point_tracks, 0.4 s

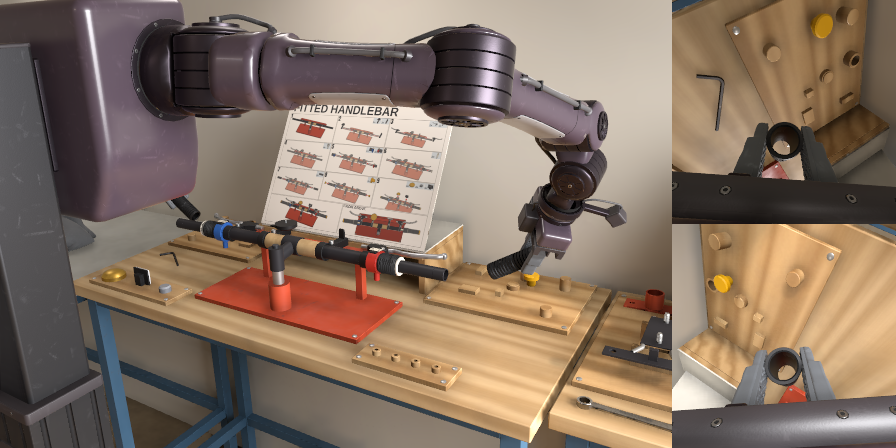R 328 59 1080, -12 65 75, -15 73 -66, 30. L -388 -60 1551, 57 77 30, 71 -64 30, 30. Base. Camera 545, -5 -95 -32
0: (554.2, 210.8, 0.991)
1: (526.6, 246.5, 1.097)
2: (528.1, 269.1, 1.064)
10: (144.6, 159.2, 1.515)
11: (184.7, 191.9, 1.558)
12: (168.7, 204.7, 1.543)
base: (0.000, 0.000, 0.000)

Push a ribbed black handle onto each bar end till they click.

0: (549.2, 241.6, 0.933)
1: (503.4, 267.0, 1.037)
2: (500.4, 276.7, 1.026)
10: (116.8, 176.1, 1.473)
11: (160.8, 205.4, 1.488)
12: (155.2, 211.4, 1.478)
